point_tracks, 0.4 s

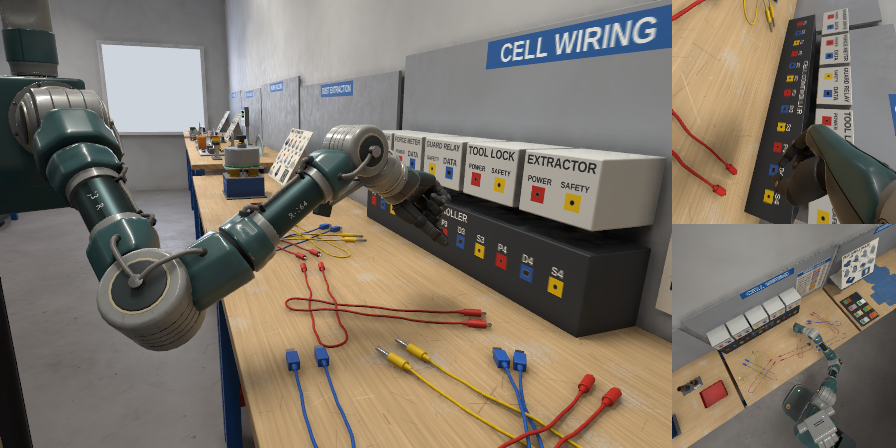R 173 21 722, 69 73 3, 22 -25 94, 2, tips 15 33 123, 16 58 124, 6 43 73, -10 40 65, -21 39 59. Base. Camera 339, 1 -97 -25
0: (390.6, 182.8, 0.718)
1: (440.5, 237.9, 0.711)
2: (440.4, 234.1, 0.732)
3: (0.015, 0.033, 0.123)
4: (0.016, 0.058, 0.124)
5: (0.006, 0.043, 0.073)
6: (-0.010, 0.040, 0.065)
7: (-0.021, 0.039, 0.059)
base: (0.000, 0.000, 0.000)

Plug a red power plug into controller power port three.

0: (406.9, 231.5, 0.731)
1: (461.9, 280.6, 0.724)
2: (459.7, 274.1, 0.752)
3: (0.015, 0.029, 0.125)
4: (0.015, 0.064, 0.126)
5: (0.006, 0.043, 0.074)
6: (-0.010, 0.040, 0.066)
7: (-0.021, 0.039, 0.060)
